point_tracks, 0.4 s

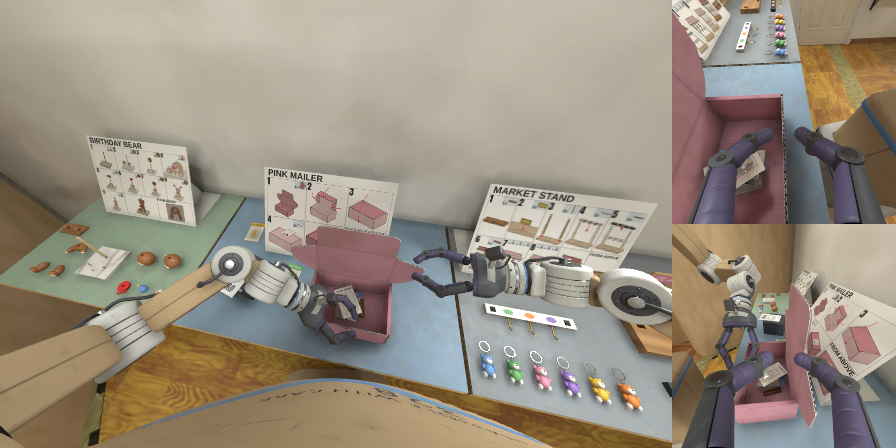R 183 96 487, -91 -3 41, 31 -72 62, 23, tips 0 -20 146, 0 20 146. L 38 241 539, 75 54 39, -21 75 -63, 24, tips 0 21 146, 0 -20 147. Base. Camera 692, 0 -64 -77
0: (484.6, 274.0, 0.437)
1: (418.4, 275.8, 0.473)
2: (419.8, 258.9, 0.500)
3: (0.000, -0.020, 0.146)
4: (0.000, 0.020, 0.146)
10: (311.7, 303.3, 0.492)
11: (349.4, 332.7, 0.526)
12: (352.3, 313.9, 0.553)
13: (0.000, 0.021, 0.146)
14: (0.000, -0.020, 0.147)
base: (0.000, 0.000, 0.000)

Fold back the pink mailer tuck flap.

0: (484.0, 247.1, 0.454)
1: (421.1, 253.8, 0.478)
2: (420.4, 237.5, 0.505)
3: (0.000, -0.021, 0.147)
10: (312.0, 303.3, 0.493)
11: (349.7, 332.5, 0.527)
12: (352.6, 313.8, 0.554)
